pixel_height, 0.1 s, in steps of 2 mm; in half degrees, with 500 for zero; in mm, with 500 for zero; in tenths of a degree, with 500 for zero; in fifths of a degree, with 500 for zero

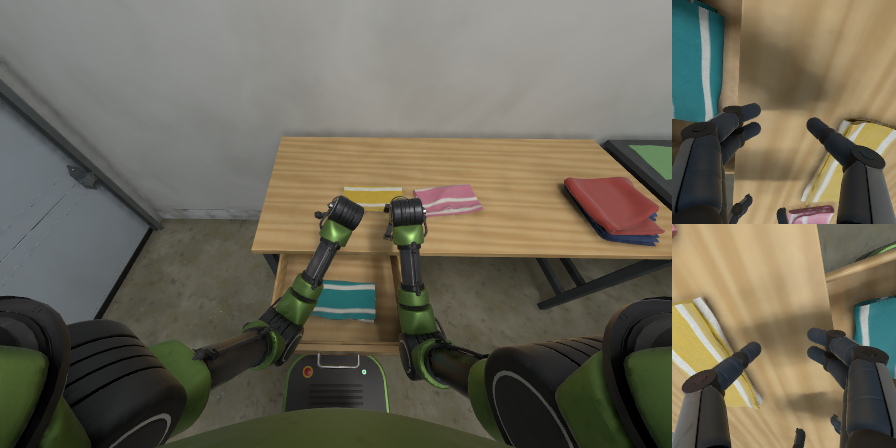R 197 665 459, -1 99 15, -25 14 -96, 51, tips 0 -34 145, 12 33 146, -12 33 147. L 17 664 459, 0 99 15, -10 -15 98, 50, tips 0 34 146, 12 -34 147, -12 -33 147. Base. Head 0 54. Camera 1534, 0 81 58, 100 0 0

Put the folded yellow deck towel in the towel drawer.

R394214435501501500501t500500500i500500500m500500500 L346213435501503500499t500501500i500500499m500500500 B500500500 E499500
